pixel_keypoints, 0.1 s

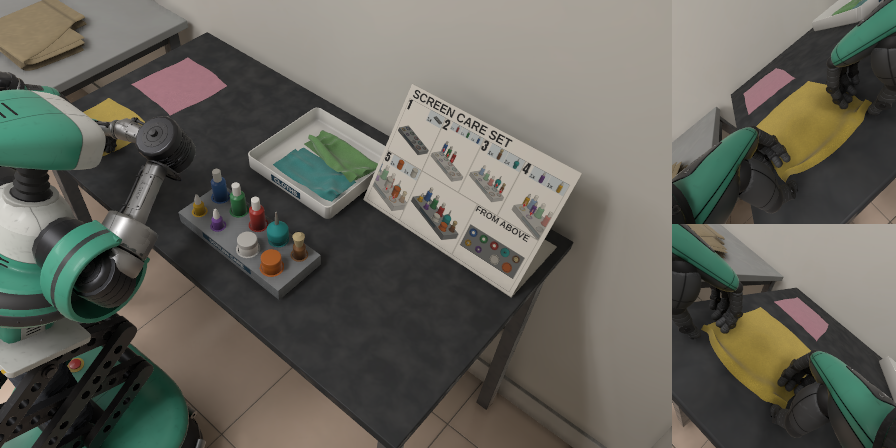R -624 -187 1638, -7 58 81, 48 -69 54, 27, tips 15 27 124, 21 69 125, 4 70 125, -12 70 121, -28 72 109. L -743 -266 1706, 8 70 71, -80 47 -37, 27, tips 15 -27 124, 21 -69 125, 4 -69 125, -13 -69 122, -27 -71 110. Base. Camera 1124, 1 -66 -75

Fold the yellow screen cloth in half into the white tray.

R245343499248404496266381501t500489501i500503500m500505500r500503500l500503500 L204296499212360497234346501t500509501i500498500m500495501r500497500l500497500 B500500500
